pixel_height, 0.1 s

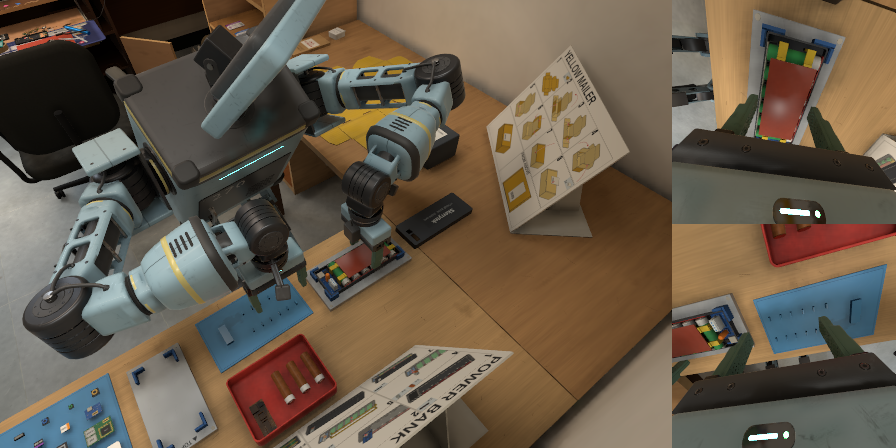R -139 717 424, 0 100 0, -82 0 -57, 92. L 37 747 546, 1 100 0, 57 0 -82, 70. Base. Camera 802, -3 77 64, 100 4 0

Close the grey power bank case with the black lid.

R279292085 L375240066500500500522
